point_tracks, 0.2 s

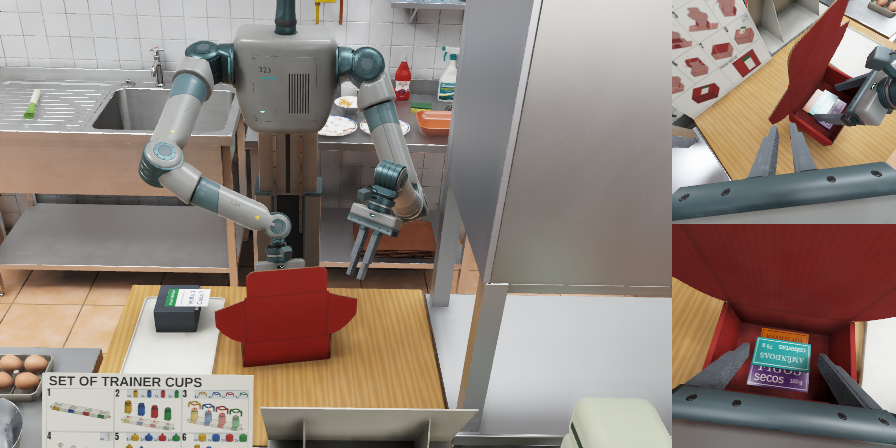R -138 262 1834, 6 100 5, -98 7 -17, 119. L 51 123 1753, -33 94 7, -82 -32 47, 19. Base. Camera 1264, 3 -85 -53
0: (279.6, 276.9, 1.827)
1: (308.7, 319.3, 1.846)
2: (256.3, 324.5, 1.822)
10: (371.2, 227.0, 1.745)
11: (348.9, 268.9, 1.763)
12: (361.9, 274.5, 1.744)
base: (0.000, 0.000, 0.000)

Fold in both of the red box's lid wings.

0: (266.1, 263.2, 1.789)
1: (298.4, 304.0, 1.817)
2: (246.0, 313.7, 1.778)
10: (371.3, 226.9, 1.745)
11: (348.9, 268.8, 1.763)
12: (362.0, 274.4, 1.745)
